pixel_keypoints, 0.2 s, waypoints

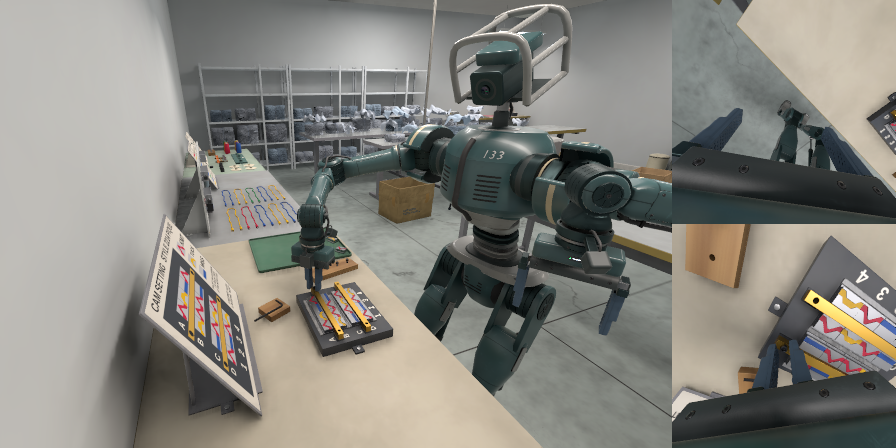R -62 172 937, 1 93 37, 91 15 -39, 16. L 366 143 546, 0 93 38, -80 -23 55, 110. Base. Camera 574, 0 -92 -38

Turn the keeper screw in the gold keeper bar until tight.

R476532500474588497481591504 L740530500 B500500500
